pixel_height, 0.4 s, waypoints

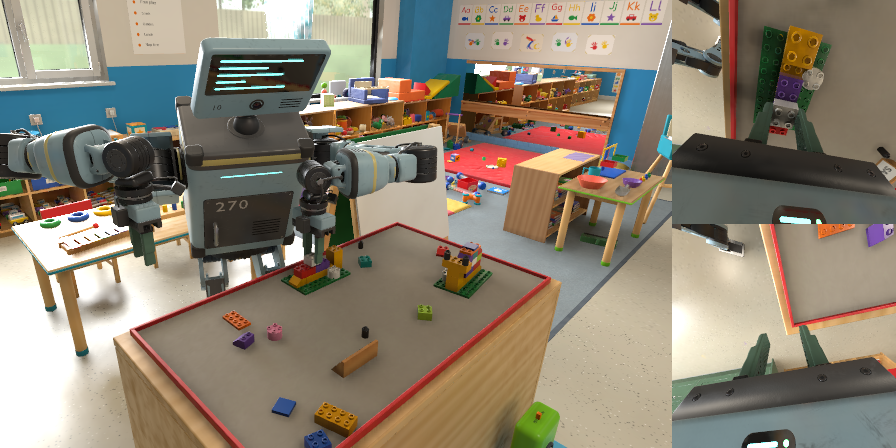R -390 430 851, 0 100 -1, 70 -1 -71, 42. L -48 522 1045, -1 100 -1, 70 -1 -72, 30. Base. Camera 598, 1 38 92, 100 -2 0

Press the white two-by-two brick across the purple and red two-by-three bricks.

R143254168 L312254078500500500470 B500500500
